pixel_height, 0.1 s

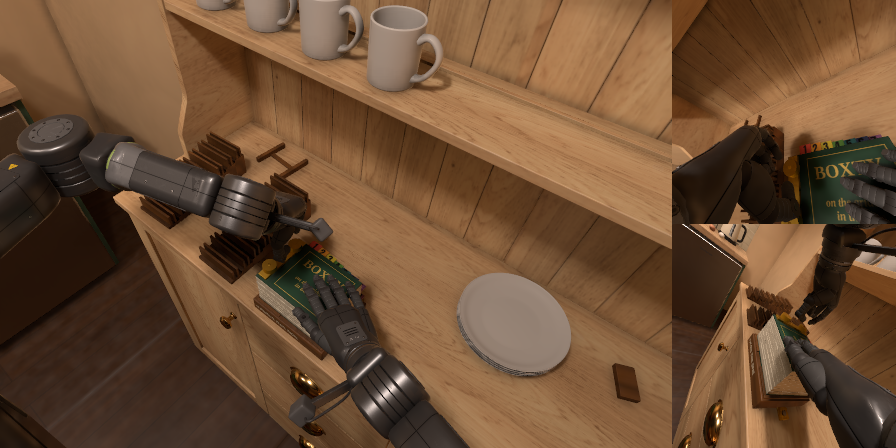R 12 661 309, -9 96 26, -34 -27 90, 30, tips 56 104 74, 27 144 97, 4 154 102, -18 145 97, -40 123 85. L -61 596 467, 0 100 0, -31 0 -95, 19, tips 17 -23 106, 17 -71 108, 7 -43 74, -10 -40 66, -22 -39 60. Base. Camera 726, 2 76 65, 100 -3 0

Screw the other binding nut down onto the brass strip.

R330347053492501498485t500500500i500498502m500475520r500500500l500500500 L287244130500480500501t500500500i500500500m500500499r500500500l500500500 B500500500
